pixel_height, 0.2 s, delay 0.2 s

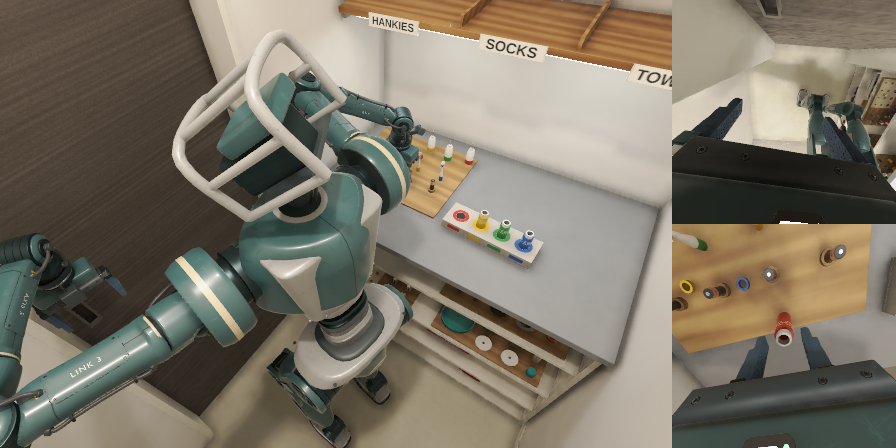R 133 842 910, 0 100 0, 77 1 -64, 46. L -592 692 382, 0 100 0, 72 0 70, 110. Base. Camera 943, -7 76 64, 100 9 0

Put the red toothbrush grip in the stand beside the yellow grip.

R397182062 L094307251 B500500500
